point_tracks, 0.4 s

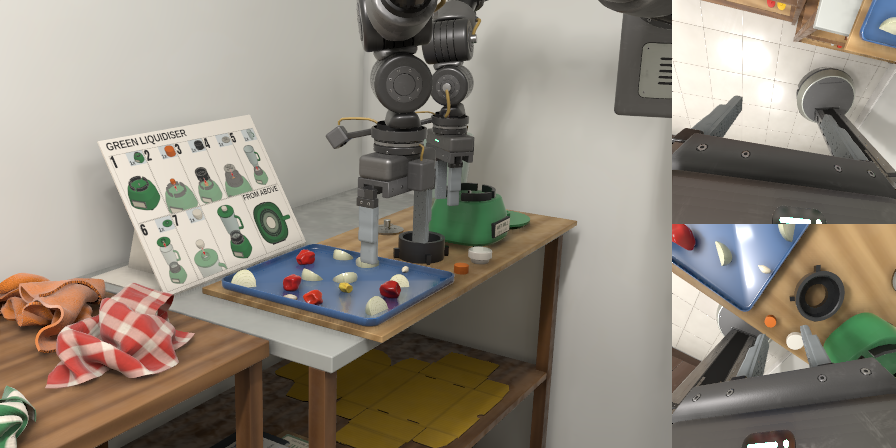R 209 -54 1640, -1 96 27, -31 -26 92, 46. L 78 25 1126, -1 96 26, 61 -20 77, 110. Camera 534, 1 -96 -26
0: (448.5, 131.7, 1.608)
1: (453.2, 198.7, 1.610)
2: (438.5, 190.8, 1.670)
10: (397.6, 150.8, 1.094)
11: (421.4, 231.6, 1.176)
12: (365.9, 253.7, 1.076)

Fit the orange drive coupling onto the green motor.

0: (463.2, 174.5, 1.602)
1: (470.3, 241.4, 1.607)
2: (449.6, 232.5, 1.662)
10: (430.2, 212.2, 1.077)
11: (454.9, 290.9, 1.156)
12: (394.4, 316.5, 1.062)
